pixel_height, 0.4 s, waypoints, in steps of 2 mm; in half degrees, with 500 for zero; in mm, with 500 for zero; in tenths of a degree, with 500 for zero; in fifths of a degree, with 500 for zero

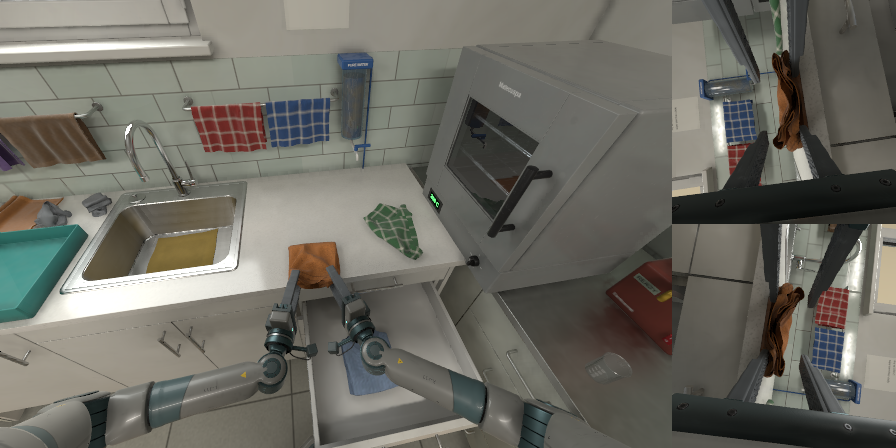R -14 678 451, -42 5 90, -1 -100 5, 50. L -120 678 436, 11 5 99, 1 100 -5, 51. Base. Head 3 45. Camera 1629, 0 71 71, 100 0 0

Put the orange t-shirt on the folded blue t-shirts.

R330277470500501500476 L296281471500501501475 B500500500
